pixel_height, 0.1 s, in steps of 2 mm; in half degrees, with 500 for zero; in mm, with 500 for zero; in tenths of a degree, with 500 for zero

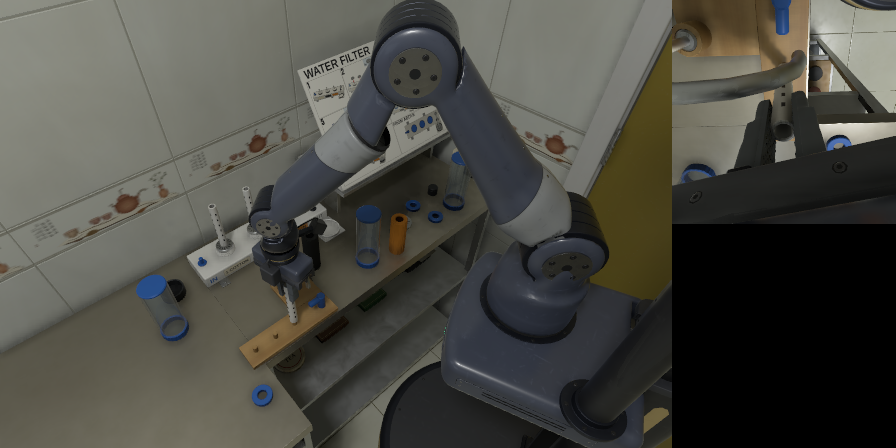R -120 705 512, -1 100 0, 81 1 -58, 16. Base. Camera 1614, -2 71 71, 100 3 0

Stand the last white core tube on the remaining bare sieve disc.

R285280472500506500490
